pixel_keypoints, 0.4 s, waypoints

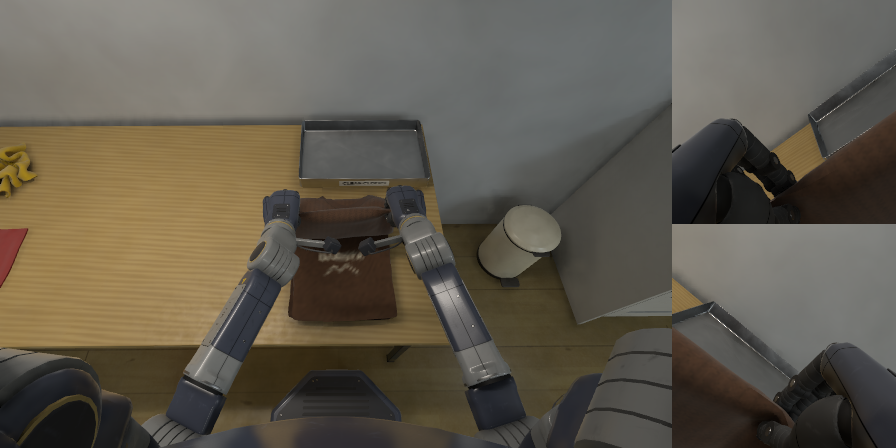R 130 -35 783, -2 10 99, -11 -99 10, 2, tips 23 31 124, 21 51 126, 4 46 125, -13 47 122, -27 49 110. L -99 -26 778, -2 11 99, 3 99 -10, 3, tips 11 -30 124, 21 -48 125, 5 -49 127, -13 -50 123, -28 -49 109. Base. Head 0 60. Camera 1683, 0 -50 -87

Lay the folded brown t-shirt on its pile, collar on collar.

R562556553553560546552551545t497537481i497475488m501490494r500500500l500500500 L455562553460566546460556545t510461481i497521489m499513493r501502499l500499500 B500500500 E500500
